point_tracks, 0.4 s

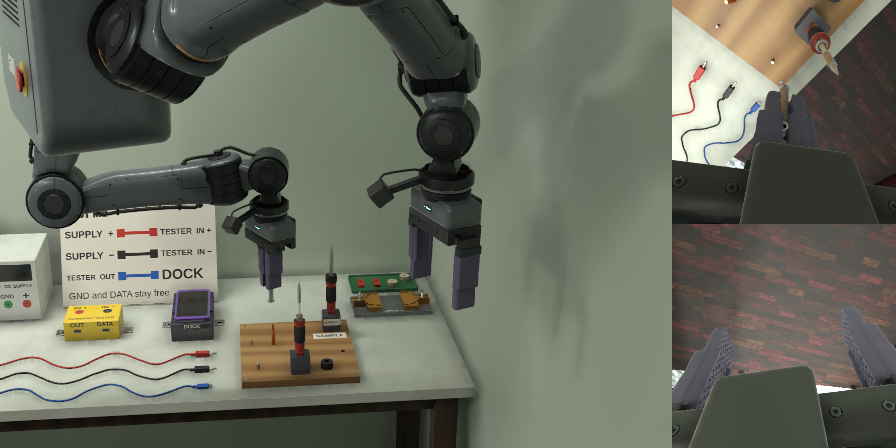R 136 76 1290, 0 93 36, 44 33 -84, 94. L -118 102 1806, 0 93 36, 58 30 -76, 8. Base. Camera 948, 0 -93 -36
0: (444.5, 194.6, 1.246)
1: (417.9, 265.9, 1.338)
2: (464.6, 299.2, 1.242)
10: (268.5, 217.2, 1.762)
11: (274.0, 281.7, 1.795)
12: (265.8, 276.4, 1.816)
base: (0.000, 0.000, 0.000)

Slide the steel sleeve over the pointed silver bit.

0: (444.6, 194.5, 1.246)
1: (418.0, 265.8, 1.337)
2: (464.7, 299.1, 1.242)
10: (293.0, 189.0, 1.741)
11: (296.7, 254.1, 1.777)
12: (290.4, 250.4, 1.792)
